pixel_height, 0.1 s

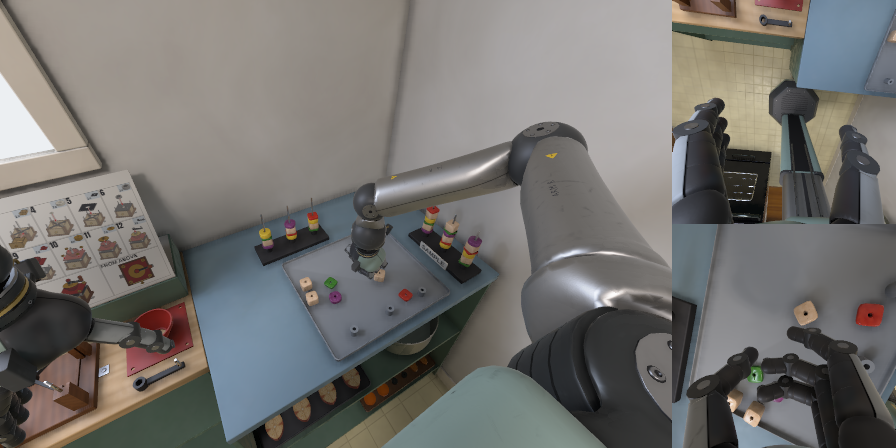R 87 636 527, 7 93 37, 78 18 -60, 7, tips 0 -40 145, 23 13 146, 0 -15 123, -23 -20 110. L -290 362 130, 0 100 0, 85 0 53, 126, tips 0 76 145, 23 -74 147, 0 -74 147, -23 -74 147. Base. Head -32 42. Camera 727, 0 67 74, 100 0 0

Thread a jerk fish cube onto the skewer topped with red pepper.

R374269084499504499499t500499501i500500500m500500500r500500500 L093376365 B500500500
